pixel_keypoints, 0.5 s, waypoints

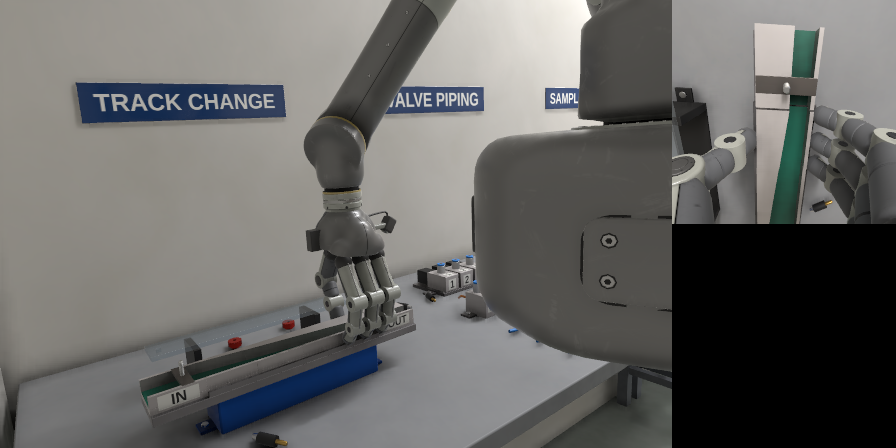R 24 149 724, 7 98 16, 55 10 -83, 55, tips 0 -40 176, 30 38 178, 0 38 178, -30 38 178. Base. Camera 361, -7 -98 -17

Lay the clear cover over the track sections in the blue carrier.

R472497522467597527493615518t500495500i500504500m500505500r500504500 B500500500
